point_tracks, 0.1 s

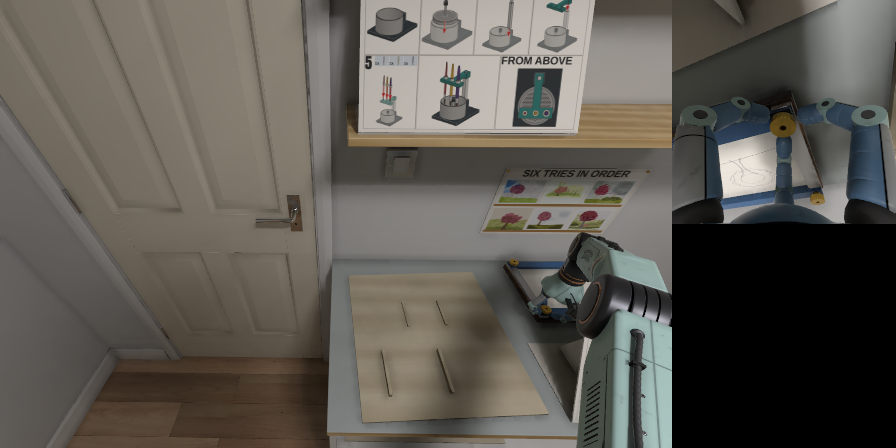R 621 260 846, 0 78 63, -65 -48 59, 32, tips 0 -25 132, 21 12 132, -21 12 133. Base. Camera 771, 0 -78 -63
0: (563.6, 284.4, 0.770)
1: (553.0, 316.0, 0.830)
2: (534.0, 304.5, 0.861)
3: (0.000, -0.025, 0.132)
4: (0.021, 0.012, 0.132)
5: (-0.021, 0.012, 0.133)
base: (0.000, 0.000, 0.000)

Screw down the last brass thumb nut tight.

0: (563.3, 284.0, 0.770)
1: (553.3, 312.8, 0.837)
2: (533.2, 307.1, 0.853)
4: (0.020, 0.011, 0.132)
